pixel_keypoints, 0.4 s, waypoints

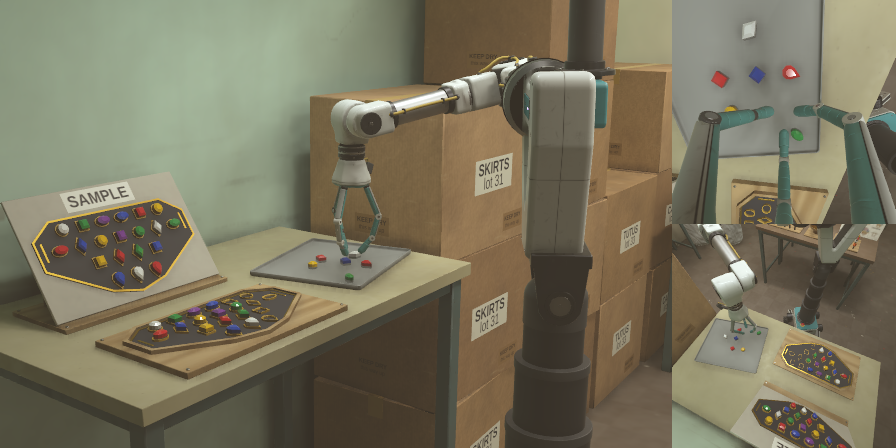R 33 54 1959, -1 97 23, 52 20 -83, 33, tips 0 -23 199, 20 11 199, -20 11 199. Base. Camera 569, 0 -97 -23

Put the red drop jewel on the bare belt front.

R529464528521538526537545529t500500500i500500500m500500500 B500500500
